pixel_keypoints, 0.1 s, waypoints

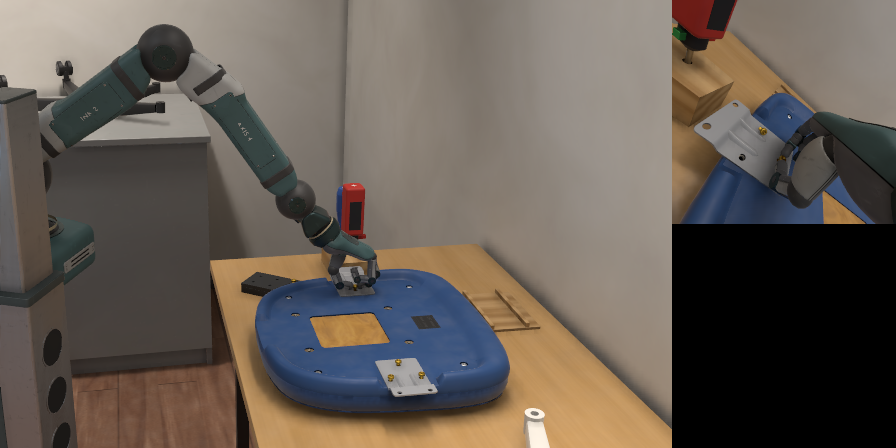R 40 134 1752, 3 94 35, 99 -8 12, 1, tips 17 34 106, 18 57 108, 7 43 71. Base. Camera 787, 3 -94 -34

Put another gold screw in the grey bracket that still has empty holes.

R518515500515599500523598500t500501499i500498499m500500501 B500500500
